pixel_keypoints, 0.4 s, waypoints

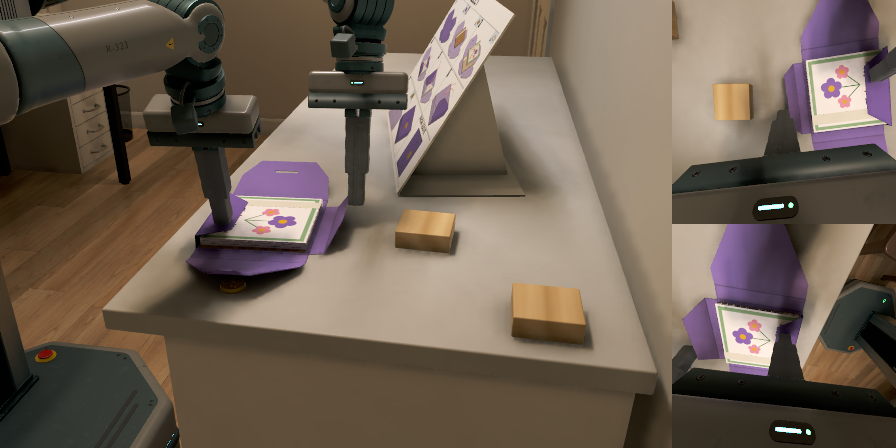R -152 -16 888, 5 77 64, -99 -4 12, 0. L 28 -39 912, -2 98 20, -99 -4 13, 0. Base. Camera 1224, -2 -90 -44

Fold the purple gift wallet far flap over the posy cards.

R371370501395485501377484501 L502317500492449501510450500
